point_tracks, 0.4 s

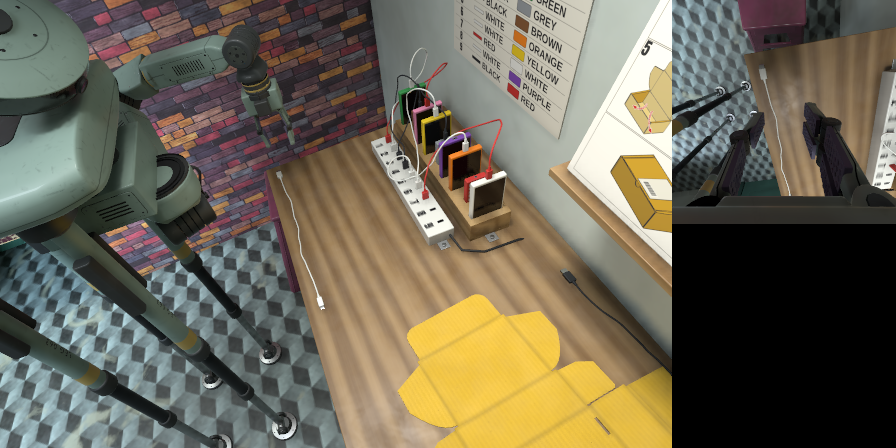R -147 -222 1068, 21 63 75, 97 -24 -8, 50. Base. Camera 798, -20 -63 -75
0: (261.3, 96.5, 0.978)
1: (264.5, 139.9, 1.071)
2: (290.7, 133.0, 1.065)
base: (0.000, 0.000, 0.000)

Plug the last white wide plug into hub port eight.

0: (255.6, 122.5, 1.064)
1: (259.0, 163.0, 1.150)
2: (281.8, 152.2, 1.160)
